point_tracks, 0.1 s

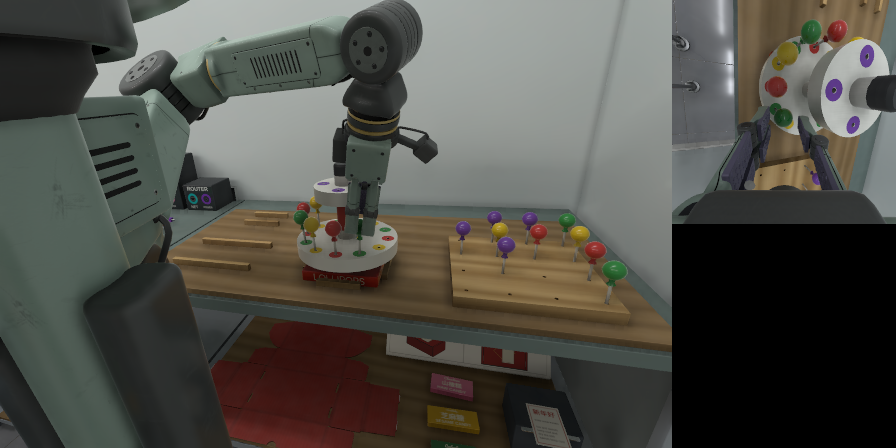R 40 -16 518, -3 71 70, 16 -69 70, 36. Base. Camera 335, -6 -92 -38
0: (368.7, 146.0, 0.434)
1: (358.9, 225.5, 0.499)
2: (362.7, 201.5, 0.538)
base: (0.000, 0.000, 0.000)

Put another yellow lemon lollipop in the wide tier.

0: (401.0, 134.9, 0.436)
1: (387.3, 217.5, 0.496)
2: (389.1, 194.0, 0.538)
